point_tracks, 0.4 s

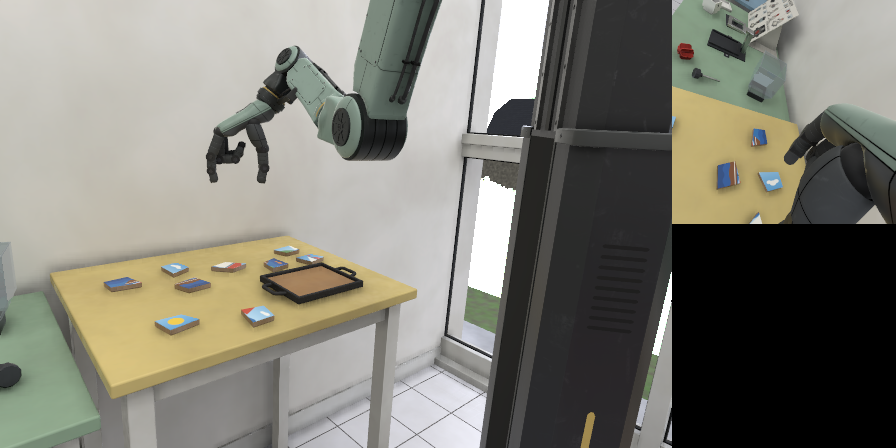R -213 -106 968, -4 97 24, -98 0 -20, 54, tips 20 6 149, 20 106 150, 8 53 90, -13 48 80. Camera 1138, 4 -97 -24
0: (236.1, 117.3, 0.939)
1: (254.1, 174.4, 0.975)
2: (219.0, 173.9, 0.961)
3: (0.020, 0.006, 0.149)
4: (0.020, 0.106, 0.150)
5: (0.008, 0.053, 0.090)
6: (-0.013, 0.048, 0.080)

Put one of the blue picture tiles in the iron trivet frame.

0: (214.8, 153.6, 0.871)
1: (228.9, 212.7, 0.912)
2: (202.9, 214.5, 0.887)
3: (0.021, 0.021, 0.132)
4: (0.020, 0.094, 0.137)
5: (0.008, 0.053, 0.089)
